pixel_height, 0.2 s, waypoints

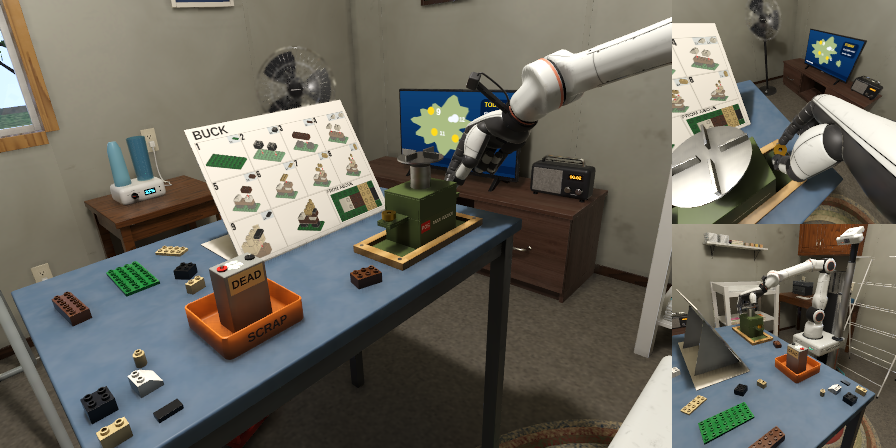R 225 299 929, -50 86 9, 15 -1 99, 8, tips 21 47 176, 23 88 178, 9 64 90, -14 60 80, -31 59 73. Base. Camera 398, -3 37 93, 100 9 0

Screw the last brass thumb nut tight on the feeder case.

R451181099500475499504t499497500i499503500m500500500r500500499l501500500 B500500500
